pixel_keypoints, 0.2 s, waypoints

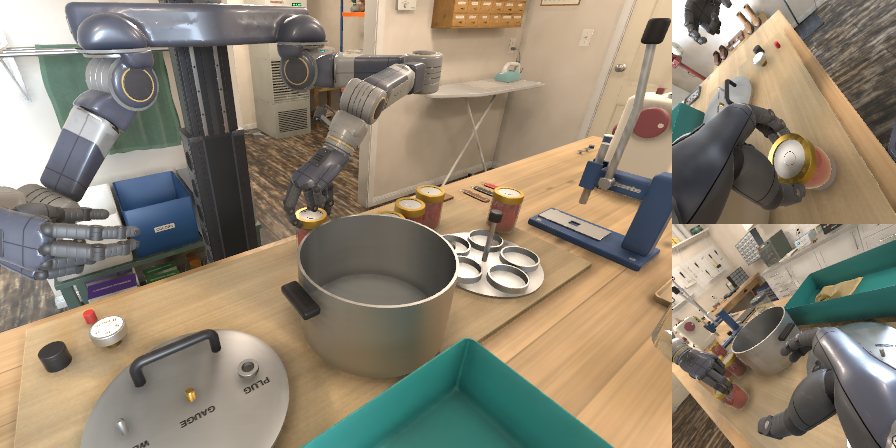R -301 2 481, 61 -6 79, 76 33 -56, 81, tips 15 -1 124, 24 95 125, 6 94 125, -10 40 66, -21 39 59. L -49 -19 714, 0 87 50, 79 -31 53, 57, tips 15 -11 124, 24 -83 125, 6 -82 125, -10 -43 55, -22 -42 51. Base. Camera 450, 0 -86 -50

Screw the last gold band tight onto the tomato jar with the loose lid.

R156513500264485498293521503t501500500i500501500m500500500r500500500l500500500 L472404507490485488460491528t502472495i499515498m500514497r500501501l500500500 B500500500
